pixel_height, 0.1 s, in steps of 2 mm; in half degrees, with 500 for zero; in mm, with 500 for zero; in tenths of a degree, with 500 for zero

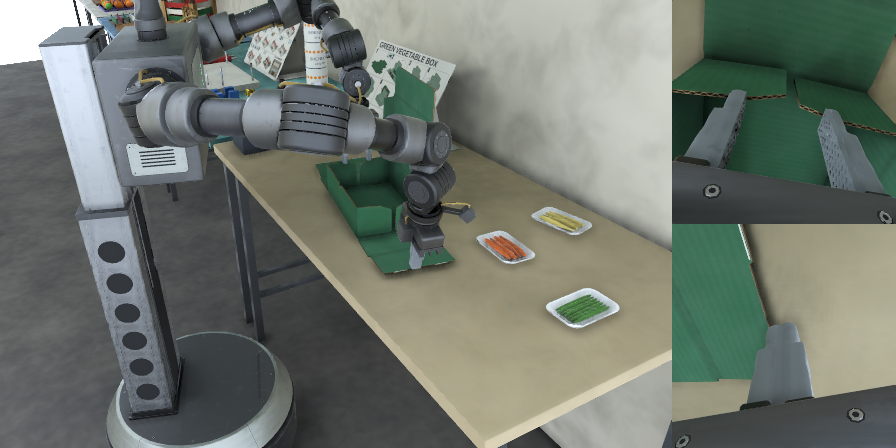R 141 657 999, -6 97 24, 25 25 -94, 0. L 35 607 1438, 1 100 0, 96 -1 26, 55. Base. Camera 1517, -2 49 87, 100 3 0

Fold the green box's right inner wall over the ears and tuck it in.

R414267420500498500501 L356157453500500500501 B500500500
